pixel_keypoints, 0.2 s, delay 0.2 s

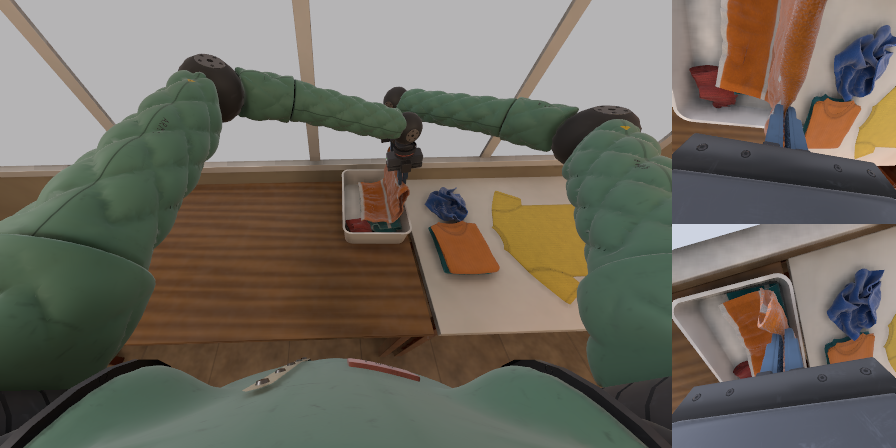R 241 -290 923, 18 60 78, 98 -11 -14, 5. L 242 -157 822, 17 59 79, 99 -11 -13, 5. Base. Head 0 52. Camera 794, 0 -61 -80

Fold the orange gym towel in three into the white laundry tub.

R562362524561401520564400521 L571404526572442523568442522 B500500500 E500499
